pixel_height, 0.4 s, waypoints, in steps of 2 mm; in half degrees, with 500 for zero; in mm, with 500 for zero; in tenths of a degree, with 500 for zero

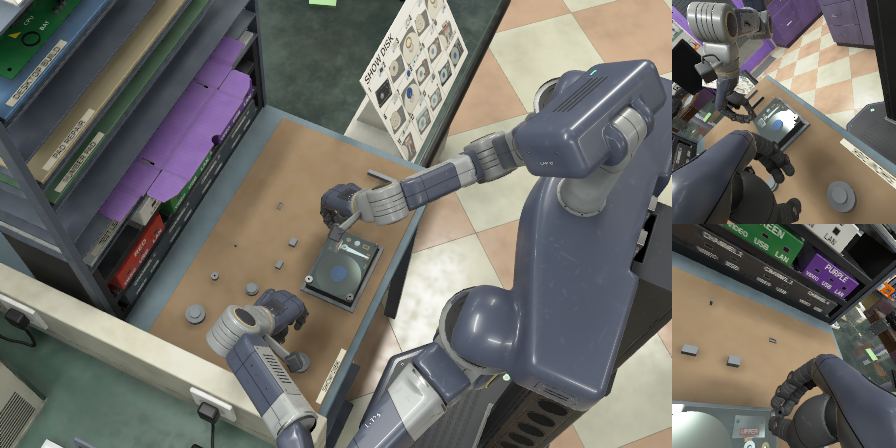R 39 1427 783, -2 100 -4, -65 2 76, 6, tips 15 34 125, 24 55 125, 7 55 125, -11 43 56, -22 42 51. L -56 1375 525, 0 100 0, -58 0 -81, 24, tips 15 -27 124, 24 -66 125, 7 -66 125, -10 -40 66, -21 -39 60. Base. Camera 2359, 2 88 48, 100 -3 0

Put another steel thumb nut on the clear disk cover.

R336224466504460499507t499495500i500504500m500504500r500500500l500500500 L286330492t500501500i500500500m500499500r500500499l500500500 B500500500
